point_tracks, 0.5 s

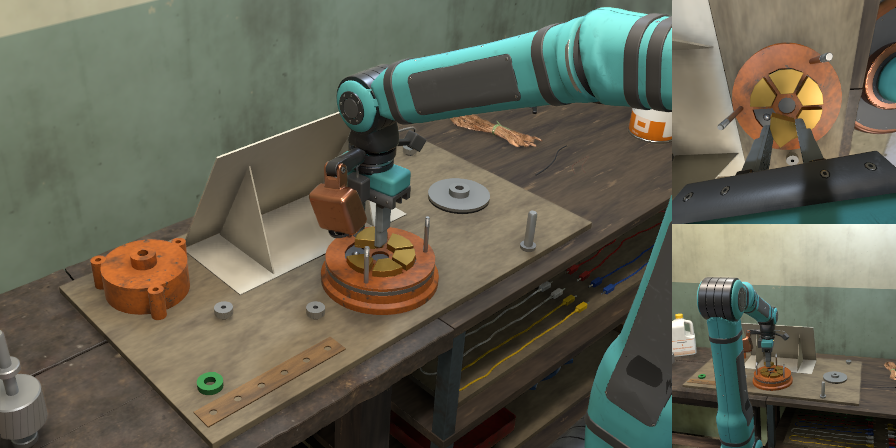R 52 14 1341, -1 84 54, 78 34 -53, 32. Camera 841, 0 -84 -54
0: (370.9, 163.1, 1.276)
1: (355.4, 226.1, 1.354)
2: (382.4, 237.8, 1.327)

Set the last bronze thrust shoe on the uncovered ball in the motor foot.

0: (357.4, 162.3, 1.299)
1: (343.5, 227.6, 1.369)
2: (369.1, 232.6, 1.357)
